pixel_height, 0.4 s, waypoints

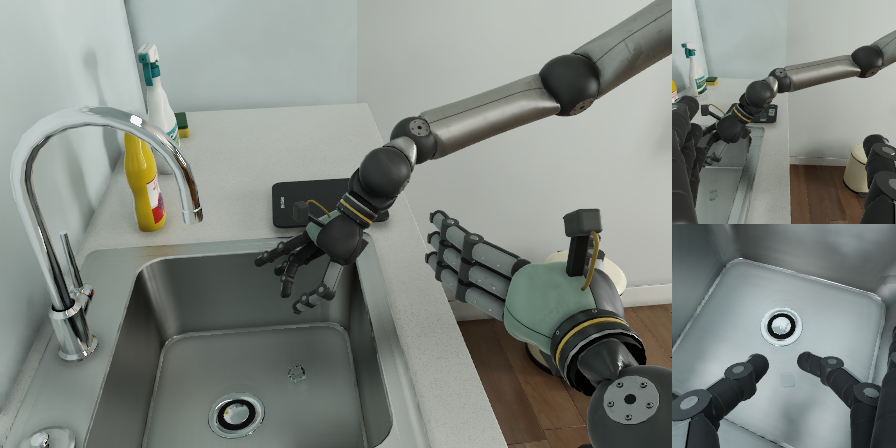R -71 576 687, -60 71 -36, -51 1 86, 23, tips 0 -22 145, 23 89 140, 0 19 146, -23 89 140. L 169 323 465, -11 7 99, 99 4 11, 126, tips 0 76 145, 23 -74 147, 0 -74 147, -23 -74 147. Camera 596, -1 54 84, 100 1 0

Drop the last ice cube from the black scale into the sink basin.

R313242081503508501531t500485500i500513490m500517500r500513490 L512239273500500500500
